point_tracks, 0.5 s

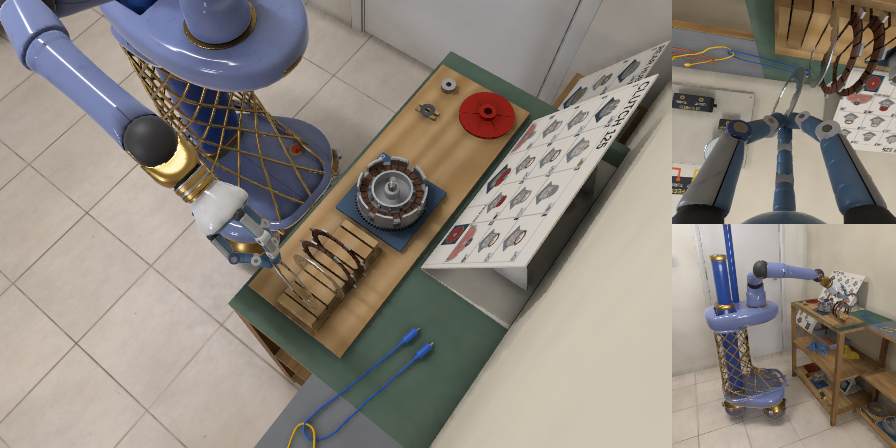R -105 53 887, 66 69 29, 73 -67 -7, 0, tips 0 -7 146, 7 5 146, -6 5 146. Base. Camera 1838, -5 -41 -91
0: (214.7, 203.2, 0.852)
1: (264.8, 260.2, 0.888)
2: (273.9, 251.8, 0.887)
3: (0.000, -0.007, 0.146)
4: (0.007, 0.005, 0.146)
5: (-0.006, 0.005, 0.146)
base: (0.000, 0.000, 0.000)

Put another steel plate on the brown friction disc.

0: (208.1, 196.3, 0.853)
1: (261.3, 253.0, 0.882)
2: (271.9, 243.5, 0.860)
3: (0.000, 0.014, 0.133)
4: (-0.006, -0.014, 0.134)
5: (0.006, -0.014, 0.134)
